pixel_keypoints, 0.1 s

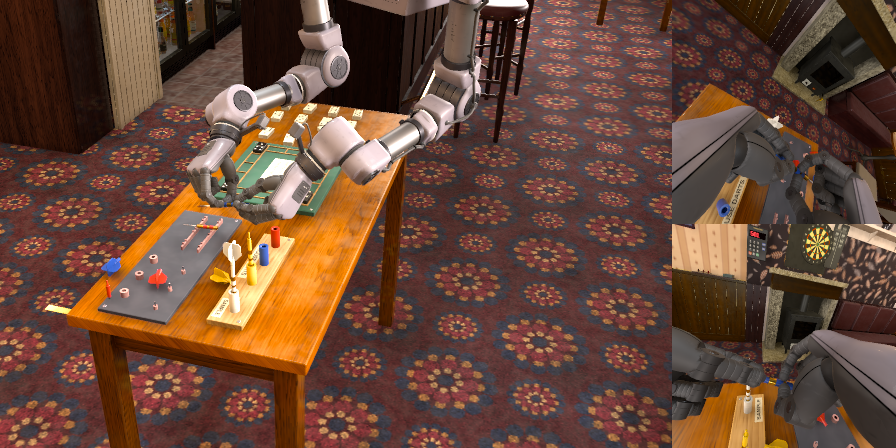R -222 -31 1478, 21 97 10, -65 21 -73, 0, tips 15 37 109, 21 54 110, 5 45 63, -12 43 56, -28 40 51. L -183 -42 1456, -91 13 39, 3 -92 39, 0, tips 15 -41 124, 21 -53 124, 5 -54 126, -12 -43 55, -28 -40 51. Base. Camera 940, 2 -85 -52

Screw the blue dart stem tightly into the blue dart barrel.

R372385500t503513493i499486490m500500500r500500500l500500501 L460453500405457501404475500t499495498i500502499m500504498r500501501l500499500 B500500500
